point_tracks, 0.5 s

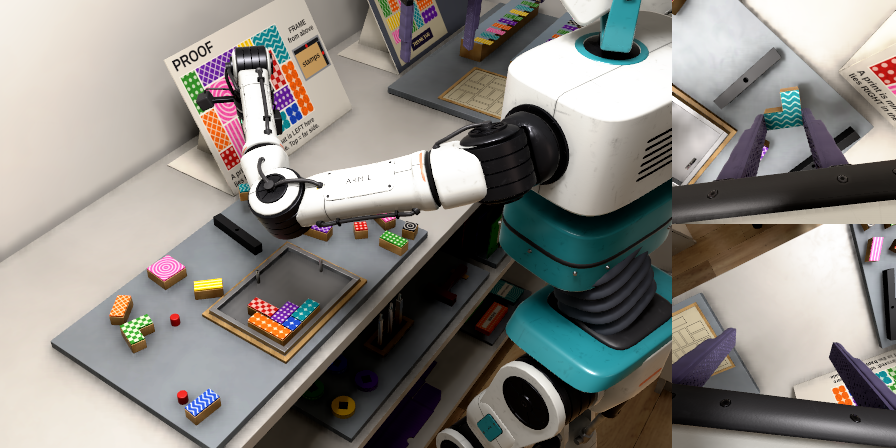R 199 -345 1569, -1 77 64, -92 24 -30, 128. L -142 -68 1506, 0 77 64, -23 -62 75, 48. Base. Camera 992, 0 -77 -63
0: (442.1, -11.0, 1.492)
1: (469.3, 41.0, 1.591)
2: (402.5, 54.0, 1.547)
10: (255.6, 133.3, 1.429)
11: (256.7, 176.2, 1.532)
12: (262.5, 197.7, 1.480)
base: (0.000, 0.000, 0.000)

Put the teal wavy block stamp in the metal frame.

0: (442.2, -11.1, 1.492)
1: (469.4, 41.0, 1.591)
2: (402.5, 54.0, 1.547)
10: (247.8, 149.2, 1.366)
11: (241.5, 198.1, 1.457)
12: (264.2, 211.2, 1.427)
